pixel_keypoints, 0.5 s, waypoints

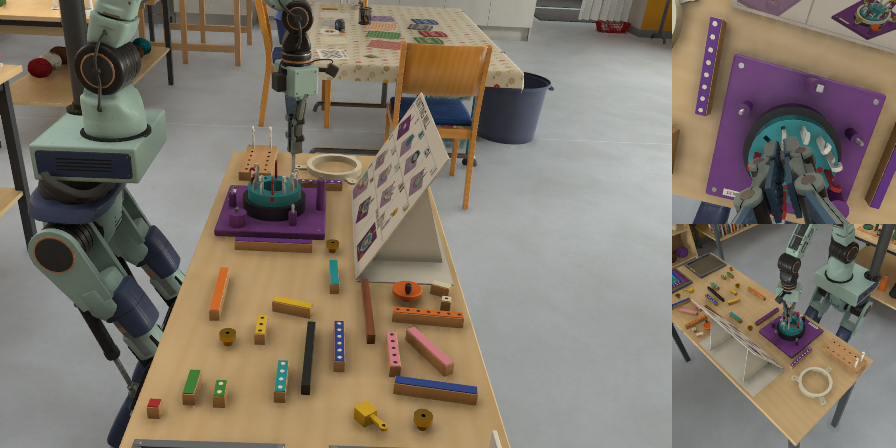R -93 -179 1471, -5 89 46, 50 42 -76, 4. Base. Camera 686, 4 -89 -46

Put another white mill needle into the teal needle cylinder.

R459304503457380501461383504 B500500500
